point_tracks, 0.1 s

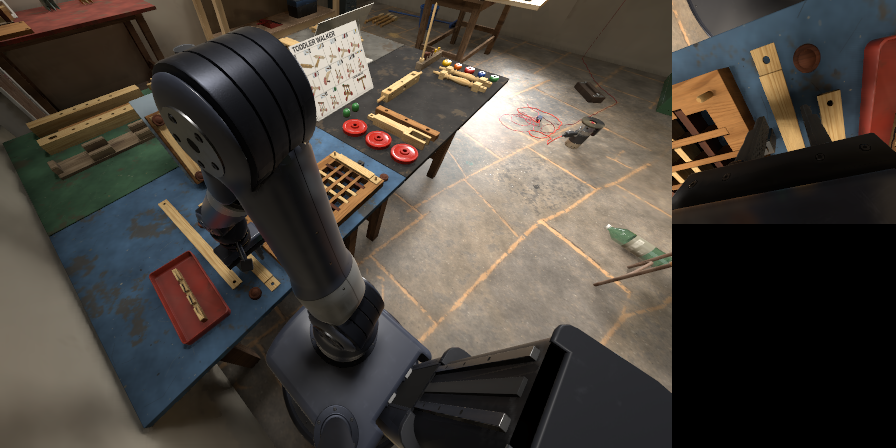R -233 106 672, 0 56 83, -68 61 -41, 45. Base. Head -46 56. Camera 664, 0 -56 -83
0: (236.9, 239.0, 0.573)
1: (260.9, 253.2, 0.686)
2: (241.6, 269.0, 0.659)
base: (0.000, 0.000, 0.000)
head: (-0.809, 0.971)

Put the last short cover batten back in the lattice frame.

0: (238.1, 240.0, 0.579)
1: (261.7, 253.9, 0.691)
2: (242.7, 269.7, 0.664)
